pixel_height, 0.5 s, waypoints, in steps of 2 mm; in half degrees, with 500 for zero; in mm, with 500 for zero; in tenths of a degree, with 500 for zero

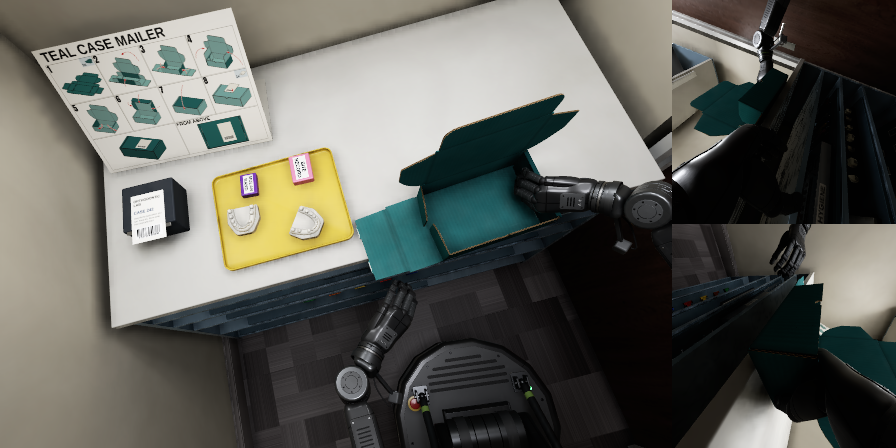R 337 816 356, -21 64 74, -96 -1 -26, 5, tips 14 38 125, 20 57 125, 4 58 124, -12 58 122, -28 62 109. L 44 935 127, 6 69 73, -71 54 -45, 61, tips 15 -9 124, 21 -85 125, 4 -85 125, -13 -86 121, -27 -88 109. Base. Camera 1704, -10 94 32, 99 10 0

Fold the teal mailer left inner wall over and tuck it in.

R527186437503499500495t502518493i500493498m500498499r500496499l500500500 L391288385500495500501t500499500i500501500m500500500r500501500l500501500 B500500500
